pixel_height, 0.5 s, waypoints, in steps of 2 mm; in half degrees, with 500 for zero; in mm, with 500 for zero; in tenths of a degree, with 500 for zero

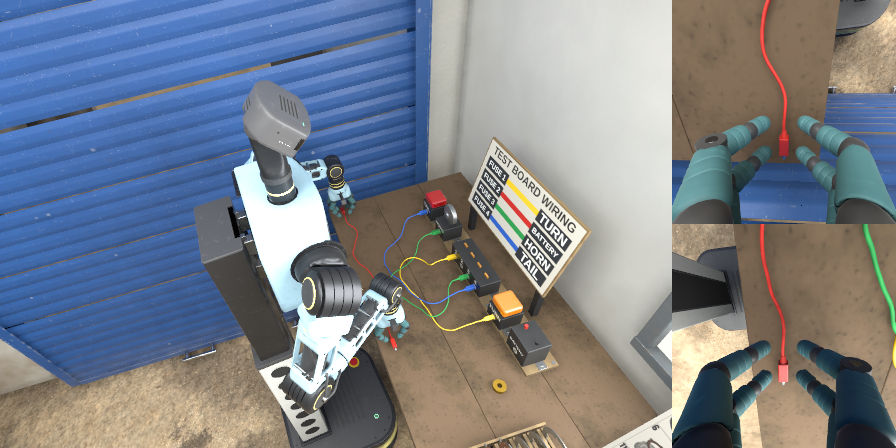R 11 1088 609, 1 100 1, 97 -1 24, 26, tips 18 -21 131, 19 21 131, -19 21 131, -19 -21 131. L -124 1085 1151, 4 100 4, -97 4 -23, 27, tips 19 21 131, 19 -22 131, -19 -21 131, -19 21 131. Base. Camera 1922, -10 71 70, 99 14 0

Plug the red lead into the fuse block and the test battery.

R390334407499500501500i500500500m500500500r500500500 L343212407496500504500i500500500m500500499r500500500 B500500500
